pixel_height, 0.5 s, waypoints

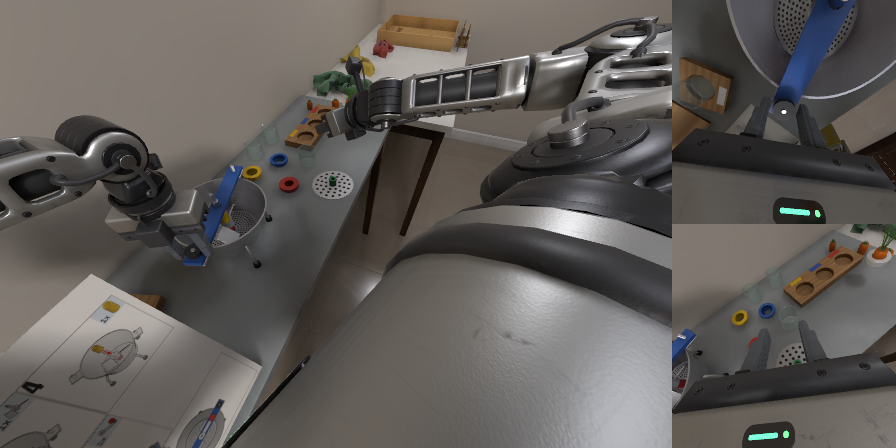R -19 323 559, -51 58 64, 78 0 63, 40. L -256 371 230, 0 100 0, 99 0 15, 38. Base. Head -46 52. Camera 513, 0 79 61, 100 0 0

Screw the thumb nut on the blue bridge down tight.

R327125190500499500500 L191249144500371500500 B500500500 E500500
